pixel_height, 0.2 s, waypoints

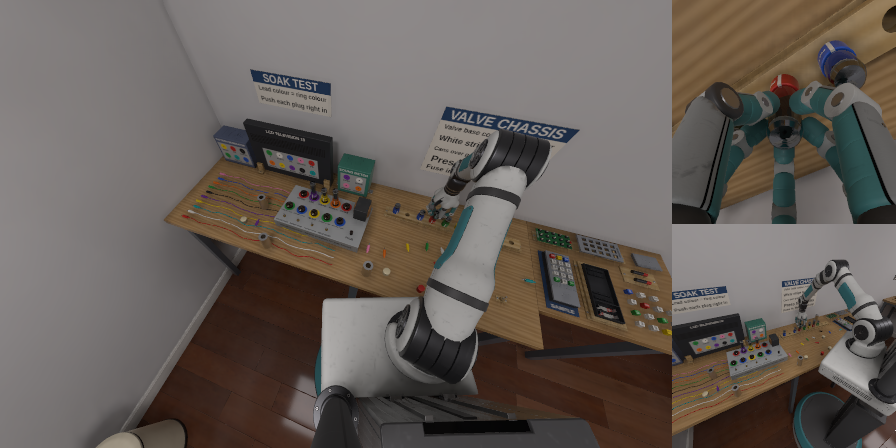R 455 818 592, 0 100 0, 30 0 95, 25, tips 0 -19 147, 20 -6 147, 12 17 147, -13 17 146, -19 -6 148. Base. Camera 902, 0 84 55, 100 0 0

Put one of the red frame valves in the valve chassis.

R436212084500500500484t500506497i492503496m494492496r504494497l510503495
